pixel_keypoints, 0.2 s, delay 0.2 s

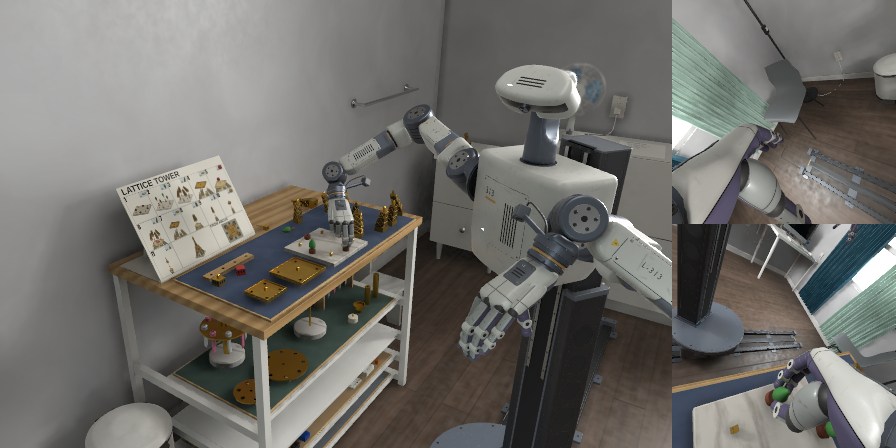R 31 56 1768, 1 93 37, 18 37 -91, 13, tips 15 32 124, 24 61 125, 6 60 125, -10 43 56, -22 41 51. L 255 179 871, -1 92 40, 93 -13 33, 96, tips 15 12 123, 21 -106 124, 4 -106 125, -13 -107 122, -28 -104 102. Base. Camera 806, 1 -92 -40

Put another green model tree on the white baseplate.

R509472500507520502510528497t500495500i500505500m500504500r500500500l501499501 L668567500
